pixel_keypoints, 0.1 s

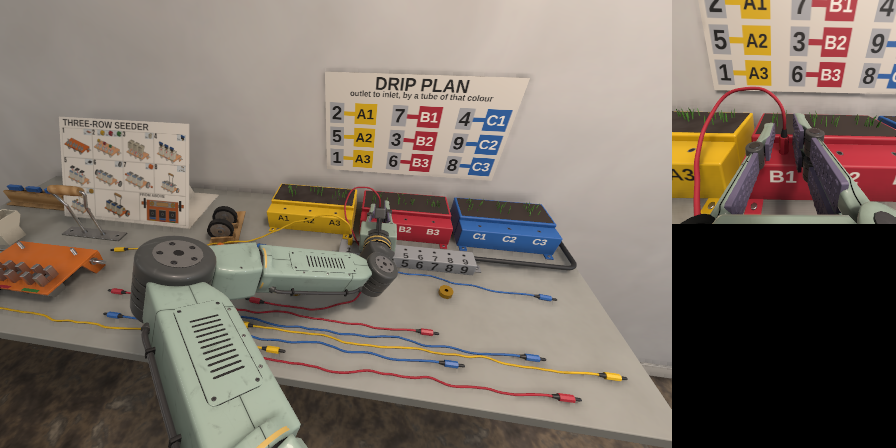R 118 -37 793, 15 -57 81, 99 8 -13, 22. Base. Head 9 38. Camera 552, 0 -79 -62

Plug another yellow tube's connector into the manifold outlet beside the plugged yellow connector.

R541521495 B500500500
